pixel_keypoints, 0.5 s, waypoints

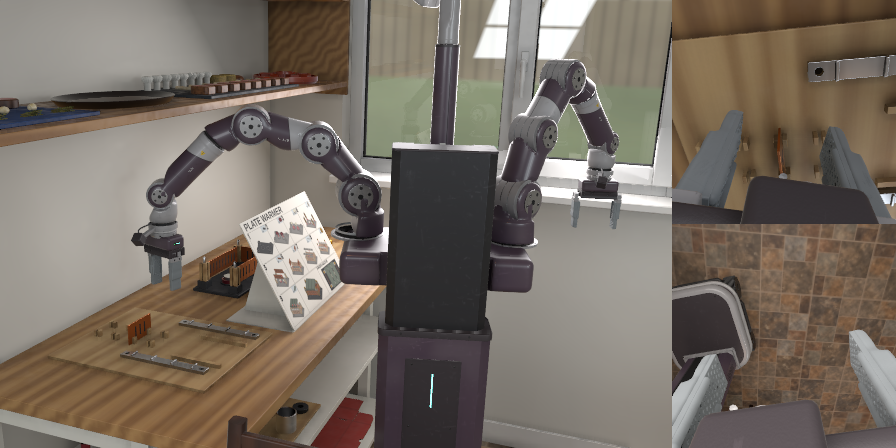R 711 -3 1932, -2 97 26, 100 4 -8, 94. L -422 143 1735, -2 97 26, 80 17 -58, 60. Base. Camera 717, 2 -97 -26

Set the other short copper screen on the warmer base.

R760434500734496500776498500 L304540449320616454292608444
